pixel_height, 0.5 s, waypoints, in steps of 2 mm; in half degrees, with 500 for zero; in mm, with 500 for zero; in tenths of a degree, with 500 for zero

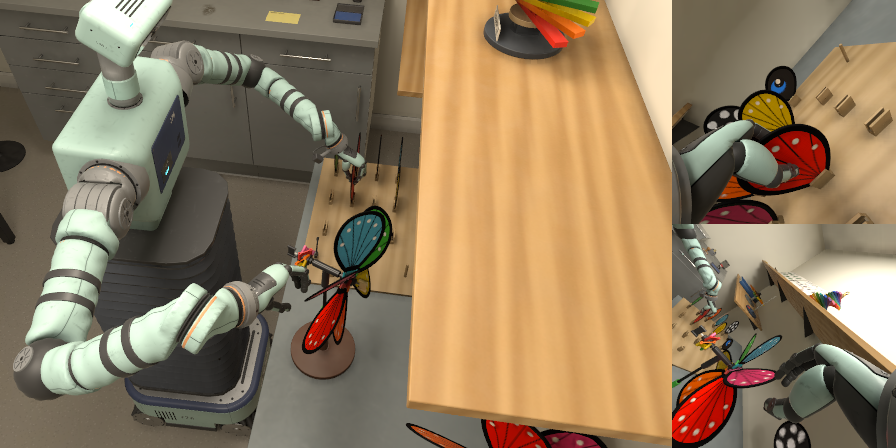R -44 746 496, 43 88 21, 55 -44 71, 26, tips 13 20 104, 20 59 106, 5 58 105. L 90 1126 1157, 1 100 0, -99 1 13, 0, tips 13 -33 104, 21 -44 105, 6 -44 105. Base. Camera 1994, 3 75 66, 100 -3 0

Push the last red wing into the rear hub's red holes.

R292295624500500500501t500500500i500500500m500500500 L353176440t510453457i492526482m496526479 B500500500
